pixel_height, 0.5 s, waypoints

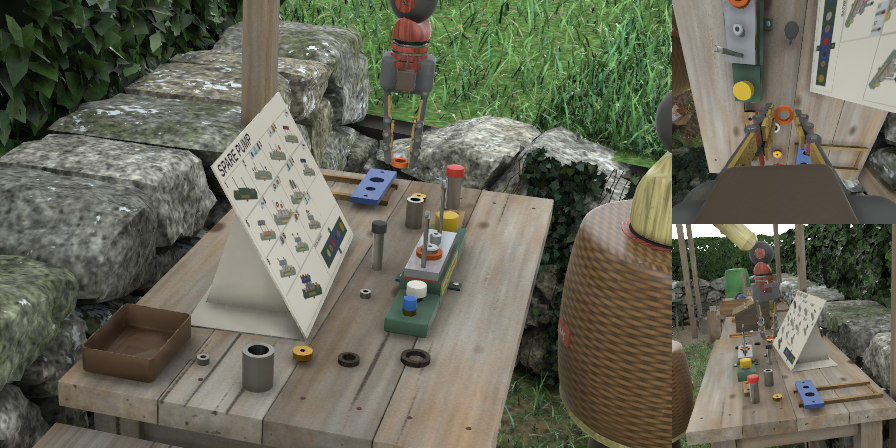R 147 633 1909, -1 100 1, -99 -1 13, 30. Base. Camera 804, 2 38 93, 100 -5 0

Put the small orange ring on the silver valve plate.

R435158203499512500470 B500500500
